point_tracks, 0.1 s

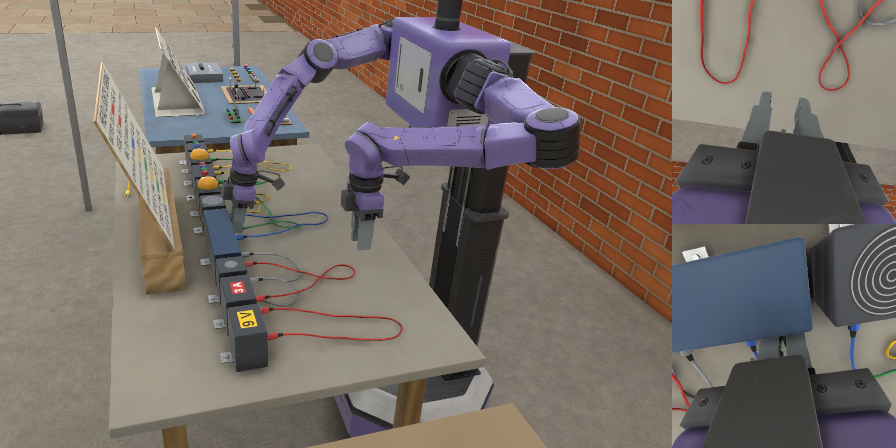R -251 5 1493, -20 88 42, -30 -47 83, 11. L 53 33 1254, -5 88 47, -30 -47 83, 30. Base. Camera 1569, 5 -88 -47
0: (241.9, 181.8, 1.442)
1: (236.5, 228.1, 1.480)
2: (234.5, 222.3, 1.506)
10: (364.3, 187.1, 1.197)
11: (356.2, 232.9, 1.274)
12: (364.1, 244.3, 1.233)
base: (0.000, 0.000, 0.000)

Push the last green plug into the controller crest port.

0: (239.3, 182.2, 1.440)
1: (232.8, 227.6, 1.482)
2: (231.6, 223.9, 1.498)
10: (363.1, 187.9, 1.196)
11: (355.2, 233.6, 1.274)
12: (363.1, 245.1, 1.232)
